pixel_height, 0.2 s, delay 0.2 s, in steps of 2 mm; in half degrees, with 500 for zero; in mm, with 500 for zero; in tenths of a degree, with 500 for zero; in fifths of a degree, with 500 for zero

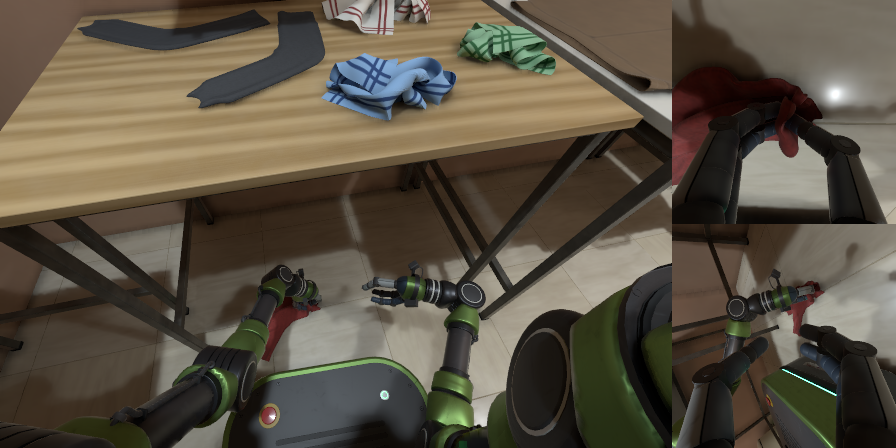R 101 761 312, -80 57 18, 56 82 -13, 34, tips 0 -26 145, 12 25 147, -12 25 147. L -104 1022 369, 0 100 -1, 99 0 14, 0, tips 0 8 142, 12 -9 145, -12 -9 145. Base. Head -9 54. Camera 1042, 0 81 58, 100 0 0

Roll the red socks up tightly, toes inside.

R371290141500500500501t500500500i500500500m500500500 L304299035501497500499t500491496i500507498m500508497 B500500500 E500500
